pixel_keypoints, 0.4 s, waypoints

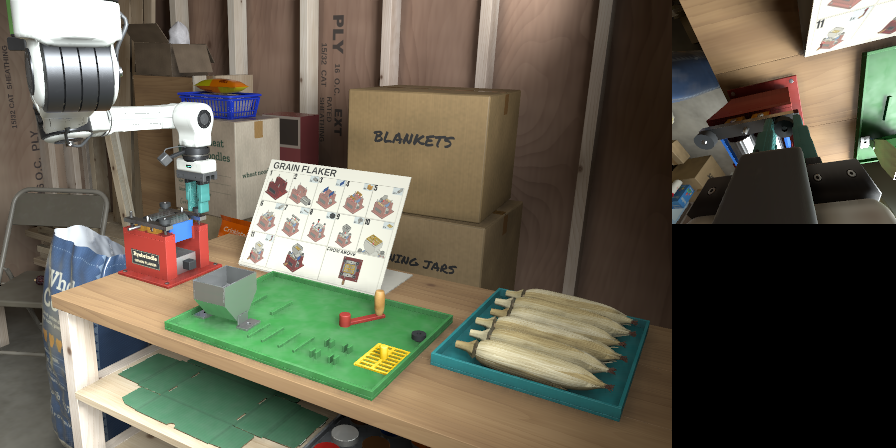R -351 -44 1525, -1 96 27, 83 16 -53, 26. Base. Camera 544, 2 -96 -27

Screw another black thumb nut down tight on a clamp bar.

R360404500363472499362476502 B500500500
